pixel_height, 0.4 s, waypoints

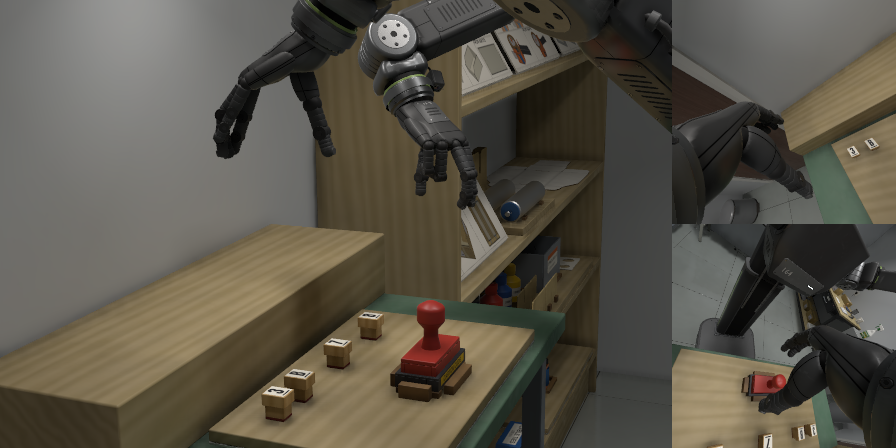R 128 274 1254, -2 100 0, 60 1 -80, 71, tips 12 -3 104, 20 80 106, 5 81 106, -8 34 55, -18 34 49. L -61 167 999, 0 100 0, 97 0 -25, 81, tips 13 10 103, 18 -89 104, 3 -90 105, -11 -90 102, -24 -88 86. Base. Camera 506, -1 24 97, 100 3 0

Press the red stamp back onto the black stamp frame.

R443191231501500500500t500500500i500500500m500500500r500500500l500500499 L278145339 B500500500
